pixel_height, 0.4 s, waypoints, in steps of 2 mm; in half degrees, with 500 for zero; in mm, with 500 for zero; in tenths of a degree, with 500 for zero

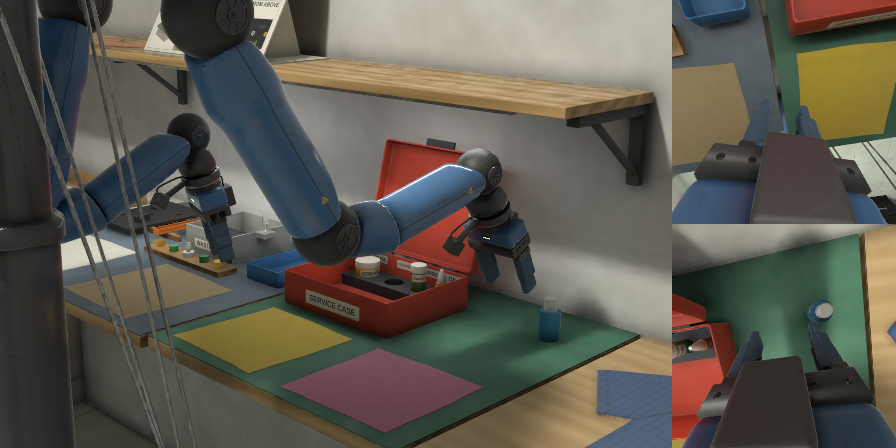R 297 544 1668, 32 90 30, 69 0 -73, 67. L -208 525 1778, 22 97 10, 40 0 -92, 40. Base. Camera 1425, 0 26 97, 100 0 0

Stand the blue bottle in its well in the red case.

R543290437498501501500 B500500500
